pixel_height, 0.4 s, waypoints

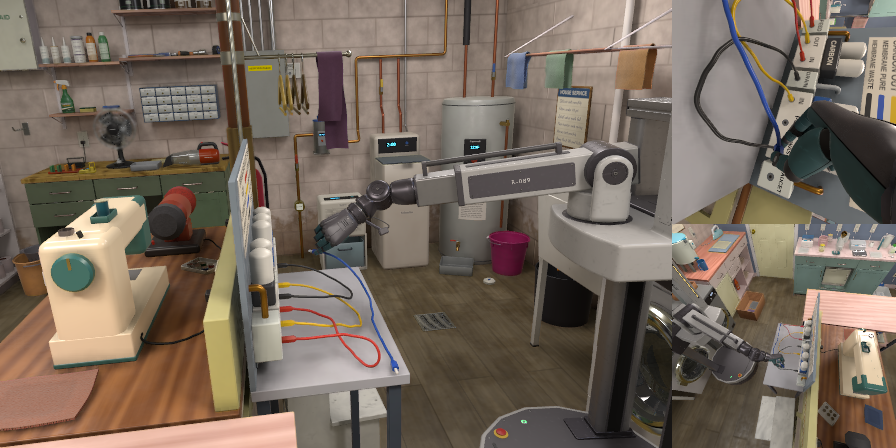R -67 476 1293, -67 64 38, -45 5 -89, 0, tips 18 36 121, 16 58 121, 7 32 70, -8 28 63, -17 31 56. Base. Camera 591, -1 30 96, 100 4 0

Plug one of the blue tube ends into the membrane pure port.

R305255113496457503500t502530484i506470486m500500500r500500499l501500501 B500500500
